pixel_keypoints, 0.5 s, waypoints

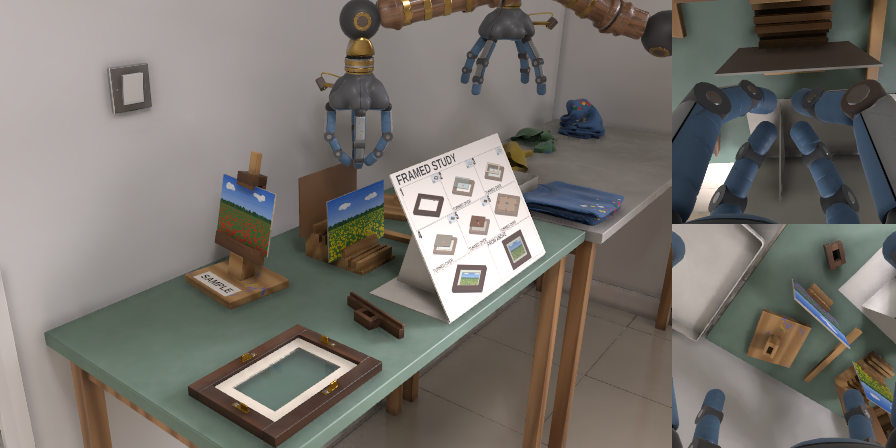R 414 -353 1707, 0 93 37, -71 26 -65, 195, tips 0 -110 179, 109 0 179, 0 109 179, -109 0 179. L 46 -141 1454, 0 93 36, -2 -36 93, 26, tips 0 23 179, 22 0 179, 0 -23 178, -22 0 179. Base. Camera 1433, 0 -93 -37

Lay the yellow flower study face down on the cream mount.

R668214500686281500639296500t500500500m500500500r500500500 L524321515521398517523409513t500500500i501500500m500499501r499500500 B500500500
